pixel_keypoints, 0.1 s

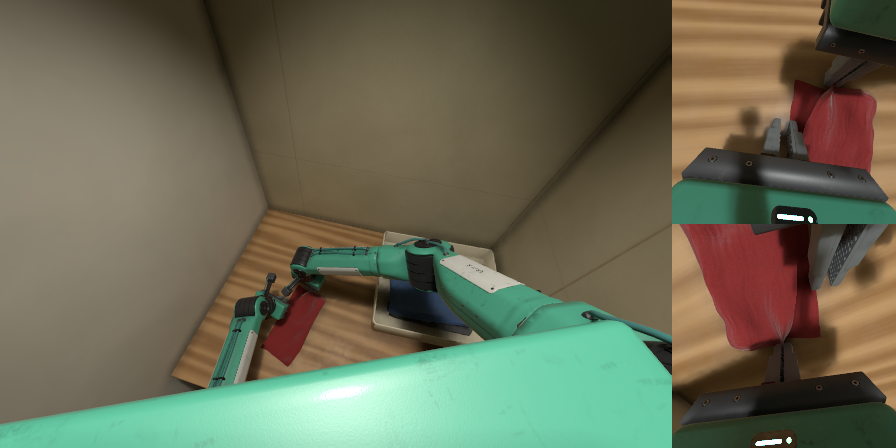R -91 237 935, 2 59 80, -87 -38 31, 2. L -188 277 913, 25 16 95, 88 38 -30, 11. Base. Head -9 52. Camera 906, 0 -62 -79

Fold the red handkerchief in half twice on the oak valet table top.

R470571493478595492470589495 L431619502450614503445610500 B500500500 E501501
